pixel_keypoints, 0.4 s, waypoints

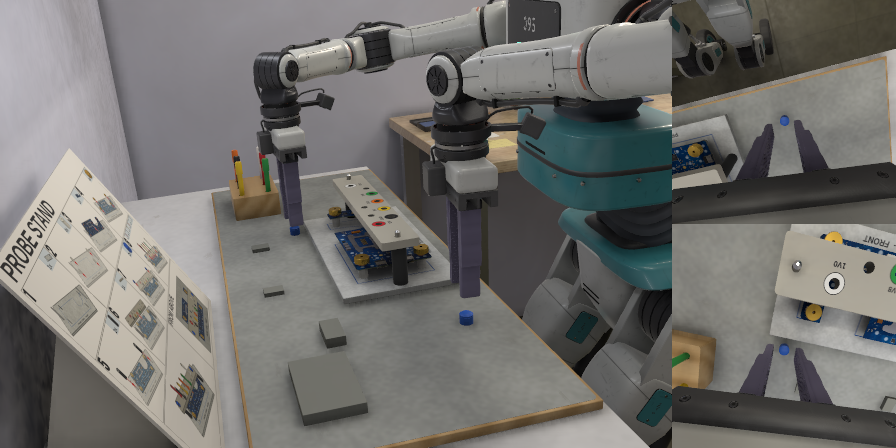R -77 -16 1238, 9 93 35, 28 31 -91, 34. L 164 71 874, 9 93 35, 11 34 -93, 34. Base. Camera 461, -9 -93 -35

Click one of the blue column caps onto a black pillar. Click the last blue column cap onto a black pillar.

R449390500 L625477510634621510622594509 B500500500
